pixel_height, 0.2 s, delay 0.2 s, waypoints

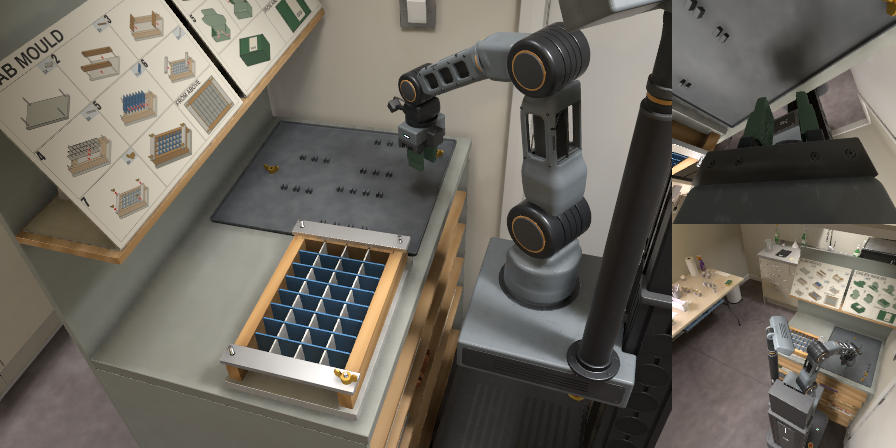R 104 863 1155, 0 100 -1, 73 1 68, 31. Base. Camera 968, -7 67 74, 99 10 0

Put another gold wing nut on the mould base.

R434135072501502500500
